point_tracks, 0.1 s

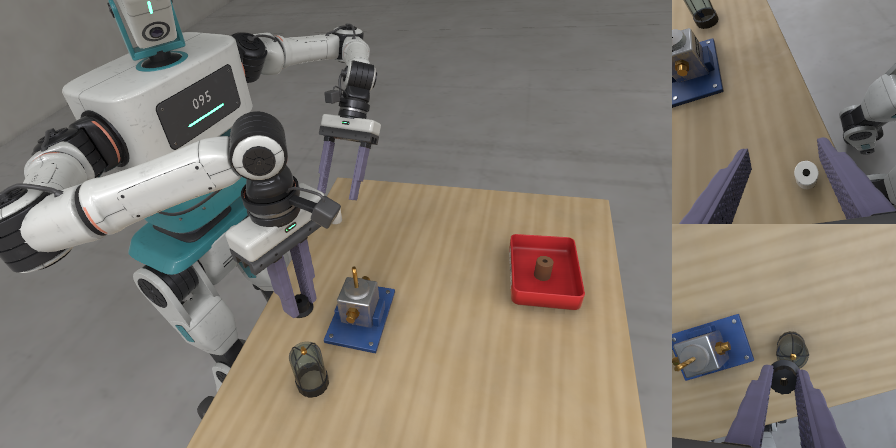R -54 111 685, 13 77 63, -69 53 -50, 25. L 4 -74 1065, -19 98 10, -86 -22 46, 72. Base. Camera 713, -13 -77 -63
0: (281.9, 237.7, 0.610)
1: (309.0, 289.9, 0.697)
2: (286.9, 308.4, 0.674)
10: (346.9, 137.9, 1.053)
11: (319.4, 186.8, 1.086)
12: (354.5, 194.3, 1.044)
base: (0.000, 0.000, 0.000)

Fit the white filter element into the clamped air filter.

0: (282.0, 237.8, 0.610)
1: (306.4, 292.1, 0.694)
2: (289.8, 306.1, 0.677)
10: (342.4, 143.2, 1.070)
11: (308.7, 188.4, 1.114)
12: (353.4, 200.8, 1.055)
